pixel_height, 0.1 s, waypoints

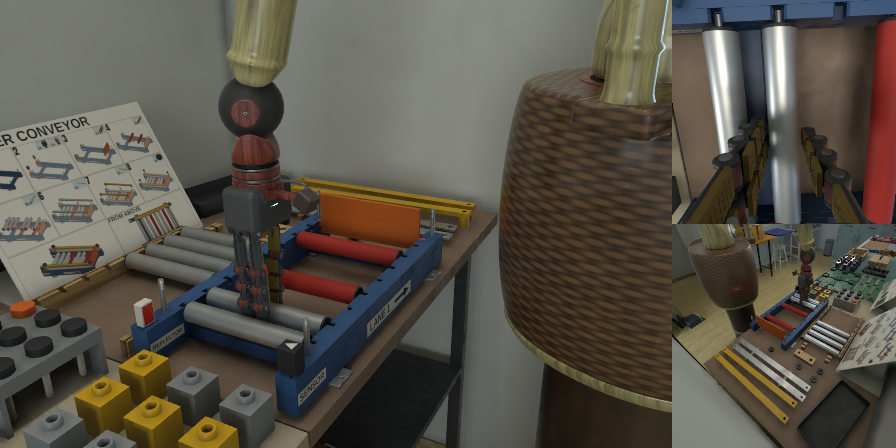R -110 418 771, 0 100 0, 49 0 87, 34. Base. Camera 487, -1 36 93, 100 2 0

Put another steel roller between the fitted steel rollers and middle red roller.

R263289086500501499500 B500500500
